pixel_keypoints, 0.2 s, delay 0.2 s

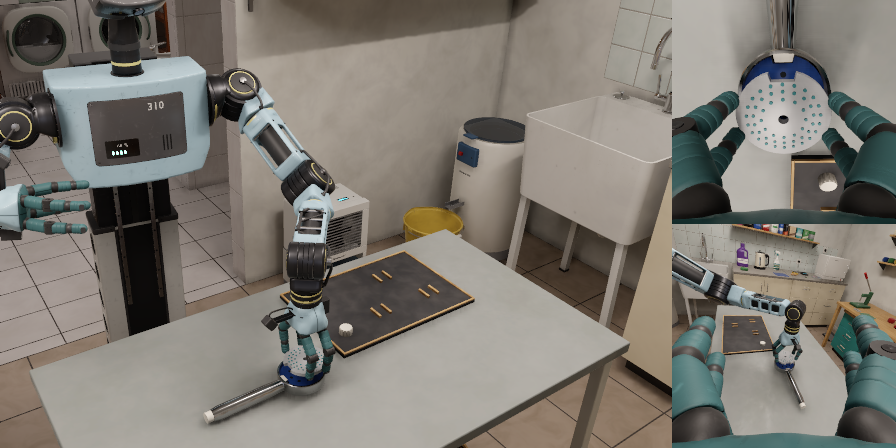R -422 -30 1133, 96 -4 29, 29 31 -91, 112, tips 19 -66 131, 19 66 131, -19 66 131, -19 -66 131. L -60 259 1341, -3 88 48, -55 -41 72, 73, tips 19 44 131, 19 -45 131, -19 -45 131, -19 44 131. Base. Camera 932, 3 -88 -48

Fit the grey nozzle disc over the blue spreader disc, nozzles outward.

R166475500247455500243489500 L466627501456686497476719505t500493500i500510500m500510500r500492500 B500500500
